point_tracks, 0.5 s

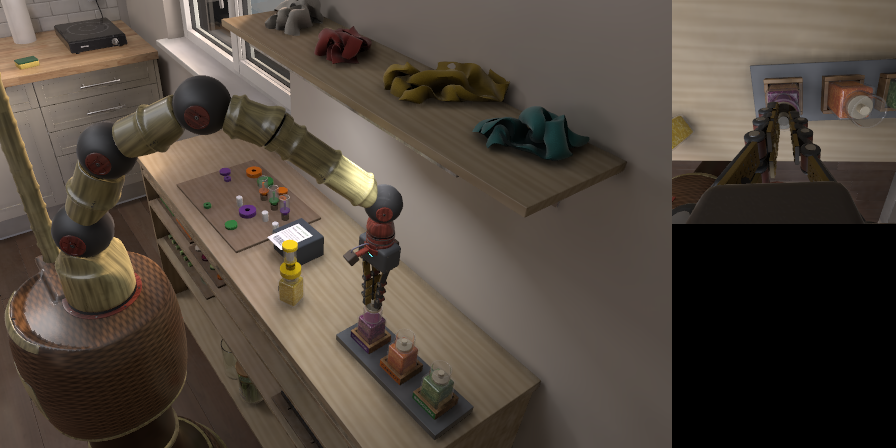R 94 179 1340, -2 80 60, 60 49 -63, 12. Base. Camera 1112, 2 -80 -60
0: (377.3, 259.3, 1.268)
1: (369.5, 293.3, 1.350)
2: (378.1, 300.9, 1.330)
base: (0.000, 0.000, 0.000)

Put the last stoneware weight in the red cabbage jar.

0: (377.0, 262.7, 1.274)
1: (367.7, 295.0, 1.359)
2: (379.2, 305.3, 1.332)
